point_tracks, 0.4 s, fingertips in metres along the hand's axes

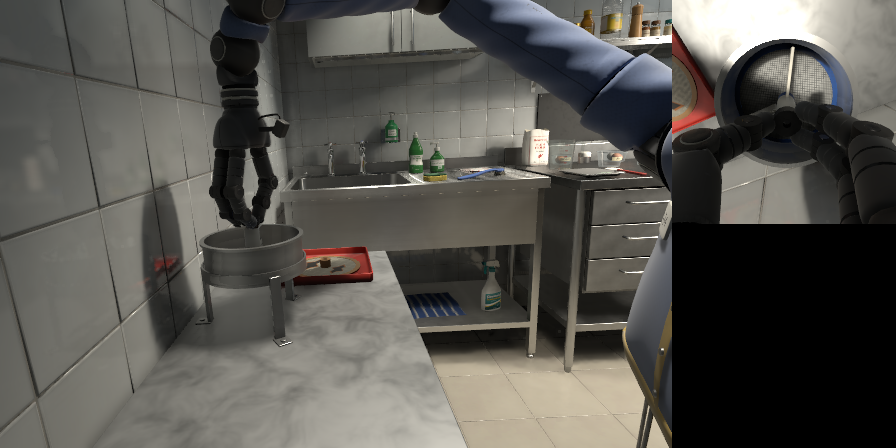R -148 -18 709, 5 97 22, -45 22 -86, 17, tips 0 -20 176, 15 20 178, -15 18 177. Camera 1147, -5 -97 -22
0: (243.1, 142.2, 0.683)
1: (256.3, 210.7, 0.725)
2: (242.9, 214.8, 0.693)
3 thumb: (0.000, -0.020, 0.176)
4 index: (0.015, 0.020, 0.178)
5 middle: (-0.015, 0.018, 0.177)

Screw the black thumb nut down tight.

0: (244.0, 141.6, 0.680)
1: (255.7, 211.3, 0.714)
2: (245.6, 213.4, 0.700)
3 thumb: (0.000, 0.014, 0.158)
4 index: (0.015, -0.008, 0.165)
5 middle: (-0.015, -0.005, 0.167)
